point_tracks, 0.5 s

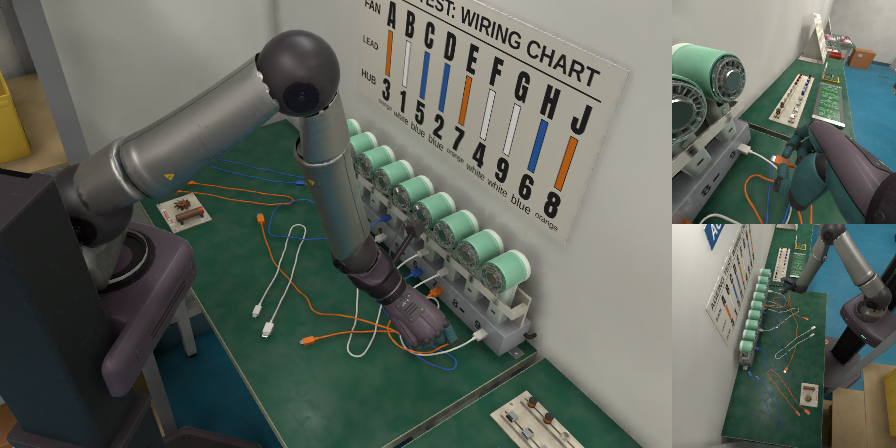R 187 193 1037, 40 47 79, 57 55 -61, 2, tips 17 35 107, 18 59 109, 6 45 63, -10 42 56, -22 42 51. Base. Camera 901, 1 -75 -66
0: (420.2, 306.4, 0.942)
1: (434.9, 326.4, 1.043)
2: (443.1, 334.3, 1.030)
3: (0.017, 0.035, 0.107)
4: (0.018, 0.059, 0.109)
5: (0.006, 0.045, 0.063)
6: (-0.010, 0.042, 0.056)
7: (-0.022, 0.042, 0.051)
base: (0.000, 0.000, 0.000)

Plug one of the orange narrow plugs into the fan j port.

0: (450.7, 302.9, 0.952)
1: (463.8, 324.2, 1.052)
2: (471.3, 331.7, 1.039)
3: (0.020, 0.053, 0.096)
4: (0.021, 0.042, 0.097)
5: (0.007, 0.044, 0.063)
6: (-0.010, 0.043, 0.056)
7: (-0.021, 0.042, 0.051)
